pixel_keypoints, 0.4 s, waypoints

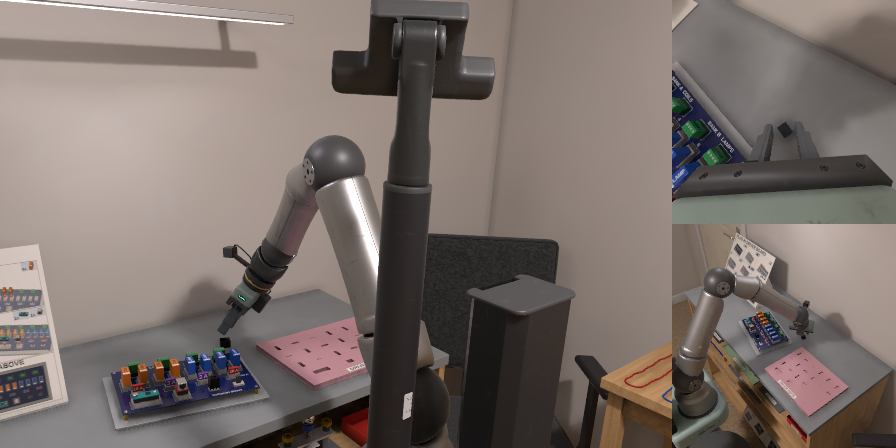R -240 224 1379, -55 77 32, 23 -22 95, 30. Base. Camera 625, 4 -97 -25

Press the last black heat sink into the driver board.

R399580491380652504399643495 B500500500
